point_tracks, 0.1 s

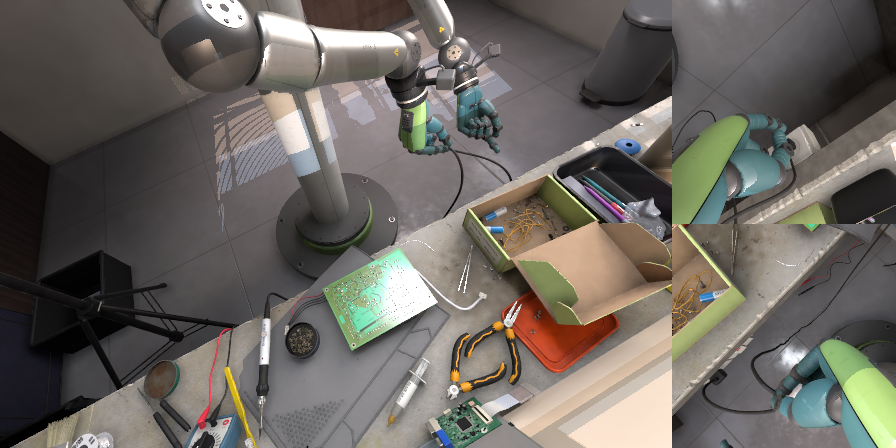R 237 -170 656, 81 10 57, -35 87 34, 0, tips 16 43 124, 17 52 126, 7 45 63, -10 43 56, -22 42 51. L 395 -214 731, 43 78 -47, -14 -45 -88, 0, tips 33 -78 94, 29 -110 122, 5 -40 64, -10 -38 59, -22 -38 54. Camera 1150, -18 -51 -84
0: (406.7, 128.5, 0.588)
1: (446.6, 139.7, 0.653)
2: (442.2, 148.6, 0.660)
3: (0.016, 0.043, 0.124)
4: (0.017, 0.052, 0.126)
5: (0.007, 0.045, 0.063)
6: (-0.010, 0.043, 0.056)
7: (-0.022, 0.042, 0.051)
10: (467.5, 104.4, 0.787)
11: (500.3, 131.0, 0.722)
12: (497.6, 136.9, 0.740)
13: (0.033, -0.078, 0.094)
14: (0.029, -0.110, 0.122)
15: (0.005, -0.040, 0.064)
16: (-0.010, -0.038, 0.059)
17: (-0.022, -0.038, 0.054)

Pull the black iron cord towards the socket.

0: (391.5, 145.5, 0.617)
1: (431.0, 154.6, 0.683)
2: (427.0, 163.0, 0.690)
3: (0.019, 0.073, 0.109)
4: (0.023, 0.020, 0.108)
6: (-0.011, 0.042, 0.056)
10: (469.3, 95.6, 0.785)
11: (502.5, 121.3, 0.720)
12: (499.8, 127.4, 0.737)
14: (0.029, -0.109, 0.122)
17: (-0.022, -0.037, 0.055)
